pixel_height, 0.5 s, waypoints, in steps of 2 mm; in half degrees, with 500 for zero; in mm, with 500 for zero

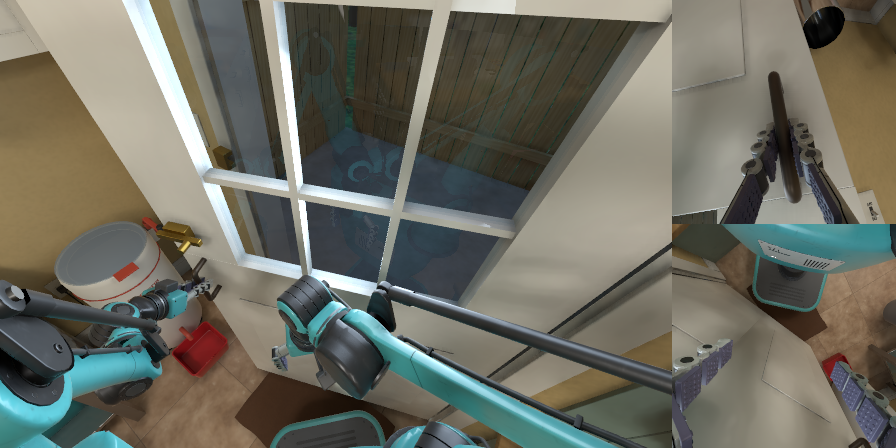R -45 644 201, 0 100 0, -98 0 -17, 116. L -371 689 417, 19 64 74, -97 0 25, 15. Camera 1670, 0 73 68, 100 0 0

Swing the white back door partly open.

R314359513500500500500 L190306490500491500485
